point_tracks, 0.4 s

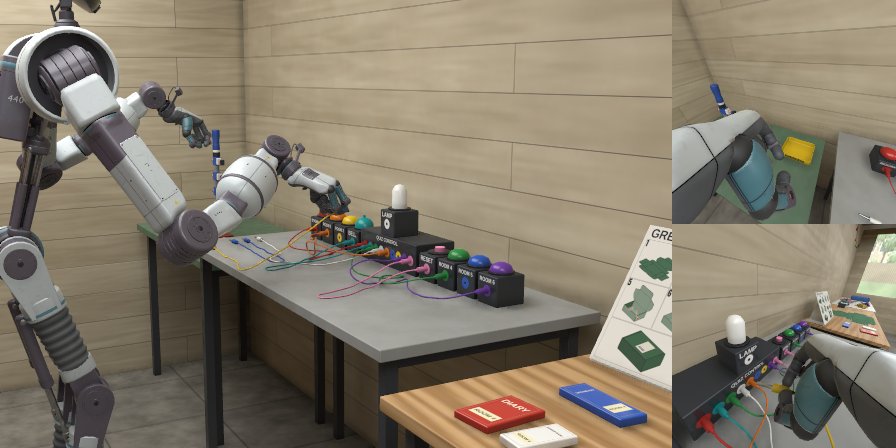R 3 -25 2419, 39 83 39, 70 0 -71, 0, tips 25 45 133, 27 72 135, 9 56 79. L -464 -265 2964, 44 90 -2, -38 16 -91, 10, tips 24 -37 133, 26 -80 135, 9 -54 93. Base. Camera 553, -1 -98 -17
0: (319.1, 178.2, 2.372)
1: (333.5, 214.2, 2.426)
2: (338.4, 214.1, 2.412)
3: (0.025, 0.045, 0.133)
4: (0.027, 0.072, 0.135)
5: (0.009, 0.056, 0.079)
10: (187.4, 116.3, 2.966)
11: (200.0, 147.4, 2.950)
12: (204.5, 146.7, 2.977)
13: (0.024, -0.037, 0.133)
14: (0.026, -0.080, 0.135)
15: (0.009, -0.054, 0.093)
base: (0.000, 0.000, 0.000)

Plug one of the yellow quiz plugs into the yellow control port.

0: (337.9, 197.1, 2.349)
1: (354.4, 235.4, 2.381)
2: (357.9, 235.2, 2.363)
3: (0.026, 0.053, 0.129)
4: (0.029, 0.064, 0.132)
10: (187.5, 116.1, 2.967)
11: (200.2, 147.2, 2.951)
12: (204.6, 146.5, 2.978)
13: (0.024, -0.036, 0.133)
15: (0.008, -0.055, 0.092)
